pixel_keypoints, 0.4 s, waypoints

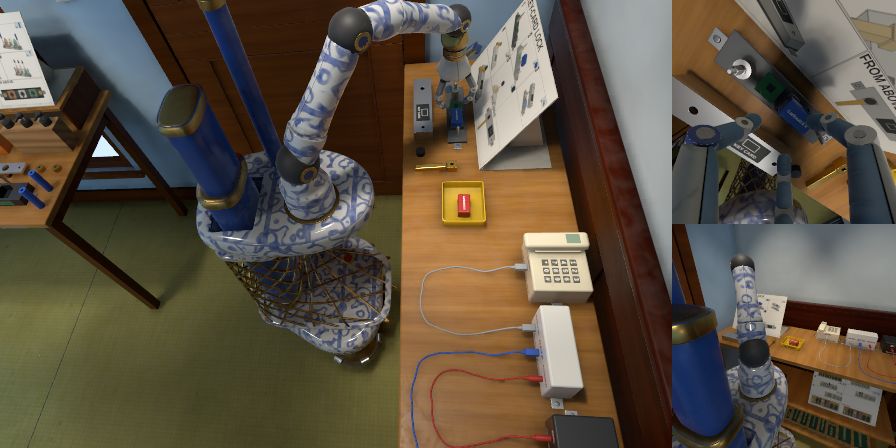R 340 -370 1368, 17 54 83, 15 82 -56, 58, tips 0 -38 147, 32 19 147, -32 19 147. Base. Camera 1097, -16 -52 -84

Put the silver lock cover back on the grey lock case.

R599252512582293514617311509t500480500i518510500m482510500 B500500500
